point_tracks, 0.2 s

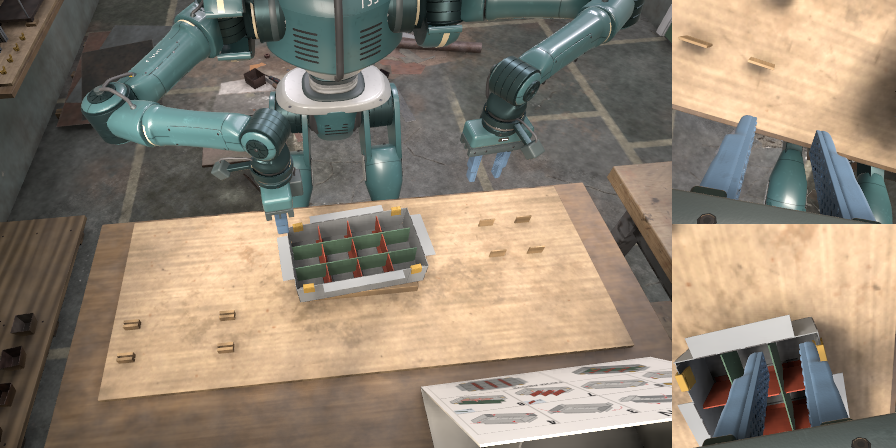R -100 -7 865, 2 61 79, -19 -78 60, 24. L 286 -100 906, 2 60 80, -98 16 -10, 40. Base. Camera 833, -2 -61 -80
0: (272.5, 174.6, 0.770)
1: (282.2, 228.8, 0.852)
2: (279.4, 210.3, 0.878)
10: (499.0, 123.3, 0.810)
11: (468.1, 173.7, 0.903)
12: (497.8, 169.0, 0.909)
base: (0.000, 0.000, 0.000)

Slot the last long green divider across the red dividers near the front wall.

0: (240.6, 172.4, 0.761)
1: (253.2, 227.3, 0.843)
2: (251.3, 208.6, 0.869)
10: (499.1, 123.3, 0.810)
11: (468.2, 173.7, 0.903)
12: (497.9, 169.0, 0.908)
